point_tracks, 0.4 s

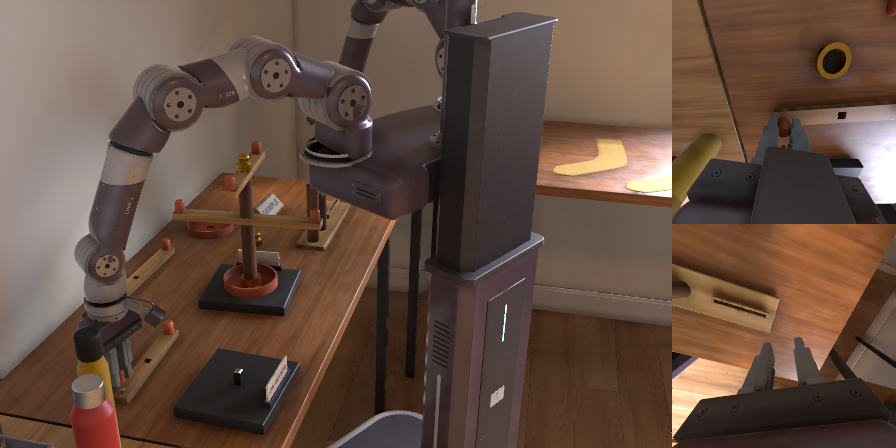R 28 -149 2059, 1 90 44, -23 -42 88, 30. L -368 253 1347, 1 90 43, 48 -38 79, 19. Base. Camera 856, -1 -90 -43
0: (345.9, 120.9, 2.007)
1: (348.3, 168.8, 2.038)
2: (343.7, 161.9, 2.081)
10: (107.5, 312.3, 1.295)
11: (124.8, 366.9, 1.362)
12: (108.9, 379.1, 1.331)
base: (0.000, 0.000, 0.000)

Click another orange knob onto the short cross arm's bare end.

0: (346.0, 120.9, 2.007)
1: (348.3, 168.8, 2.038)
2: (343.7, 161.9, 2.081)
10: (108.7, 313.9, 1.295)
11: (121.9, 371.3, 1.355)
12: (113.7, 377.6, 1.339)
